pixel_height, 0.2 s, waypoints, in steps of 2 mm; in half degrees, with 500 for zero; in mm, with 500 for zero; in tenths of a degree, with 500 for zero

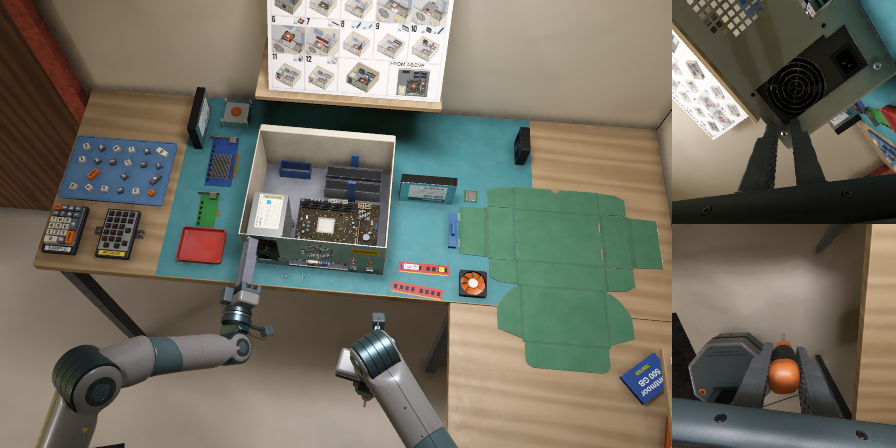R 52 1336 294, -1 100 0, 96 1 -29, 29. L -224 1398 652, 11 0 99, -49 87 5, 17. Base. Camera 2401, -1 89 45, 100 1 0

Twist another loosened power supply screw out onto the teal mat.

R367387533500500500491 L250243502 B500500500
